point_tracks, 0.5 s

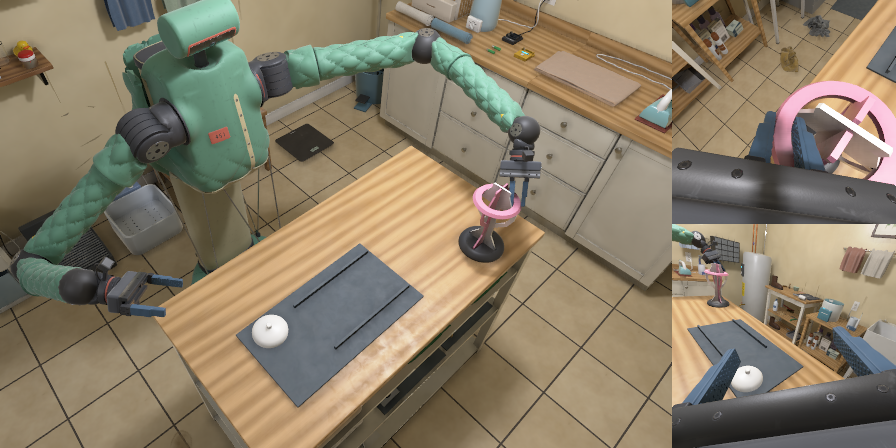R -391 170 1112, 99 12 2, -3 43 -90, 110. L 538 -65 1409, -6 99 9, -92 -9 38, 21. Base. Camera 2124, 1 -66 -75
0: (116.9, 289.9, 1.110)
1: (177.4, 280.8, 1.171)
2: (158.1, 312.2, 1.054)
10: (520.1, 160.6, 1.397)
11: (509.0, 200.8, 1.417)
12: (523.7, 201.7, 1.401)
base: (0.000, 0.000, 0.000)

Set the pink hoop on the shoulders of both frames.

0: (116.9, 290.0, 1.110)
1: (177.4, 280.8, 1.171)
2: (158.1, 312.3, 1.054)
10: (520.0, 160.7, 1.398)
11: (507.1, 200.7, 1.419)
12: (525.4, 202.0, 1.400)
